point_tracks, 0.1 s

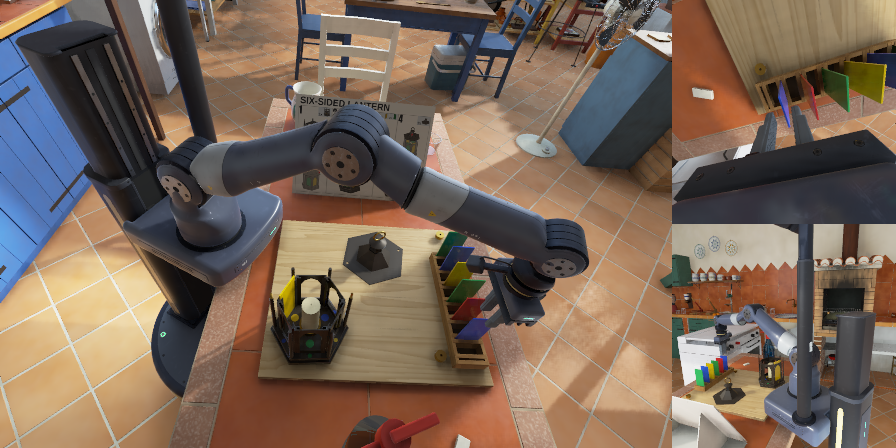R 306 180 648, -8 65 76, 2 -76 65, 24. Base. Camera 748, 8 -65 -75
0: (520.0, 282.9, 0.557)
1: (492.3, 324.1, 0.634)
2: (485.9, 303.2, 0.662)
base: (0.000, 0.000, 0.000)

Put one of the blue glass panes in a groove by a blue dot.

0: (516.0, 287.3, 0.569)
1: (489.4, 327.4, 0.646)
2: (483.2, 306.8, 0.674)
